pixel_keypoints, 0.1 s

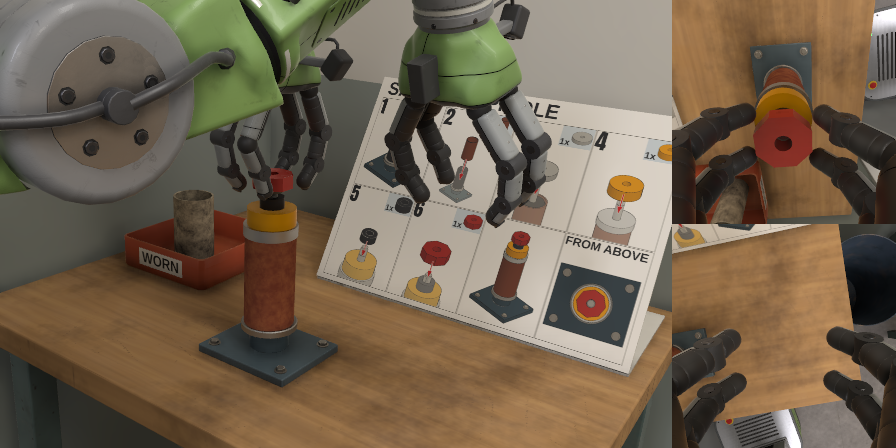R 114 -30 641, 17 84 52, 72 26 -65, 60, tips 19 -38 147, 18 38 146, -18 38 146, -18 -38 146. L -66 -49 764, -5 95 32, -65 21 -73, 40, tips 19 28 147, 18 -28 147, -18 -28 147, -18 28 147. Camera 1268, 5 -94 -32

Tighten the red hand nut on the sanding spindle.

R620250500592431502674465498t500500500m500500500r500500500 L439251500426438494444419504i500500500m500500500r500500500
